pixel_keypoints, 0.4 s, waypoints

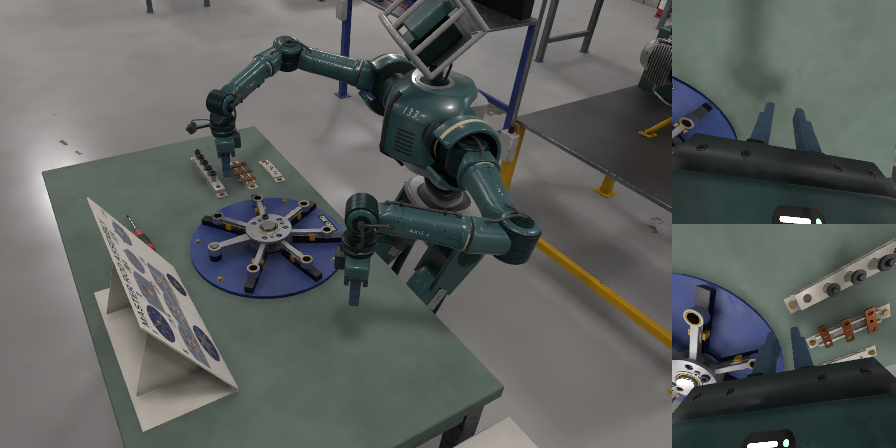R -315 -154 1598, -5 80 60, -26 -59 77, 20. L 39 146 1162, -4 80 60, -8 60 -80, 28. Base. Camera 955, 4 -80 -60

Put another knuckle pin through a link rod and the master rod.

R373350534378409534377399533 L521537500517614500518591500 B500500500
